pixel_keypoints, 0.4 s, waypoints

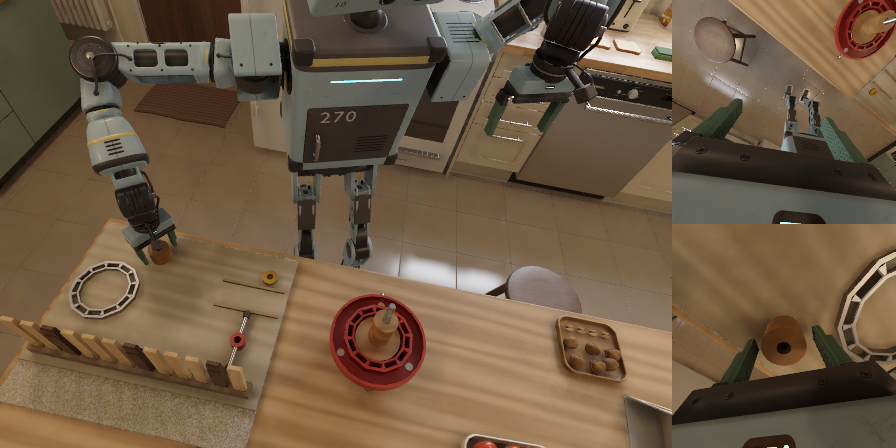R -477 72 1089, -9 61 79, -69 54 -49, 76. L 365 -197 814, -9 61 79, -98 10 -19, 110. Base. Camera 986, 9 -61 -79

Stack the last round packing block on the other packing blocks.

R311498500333530491315547509 L708273500 B500500500
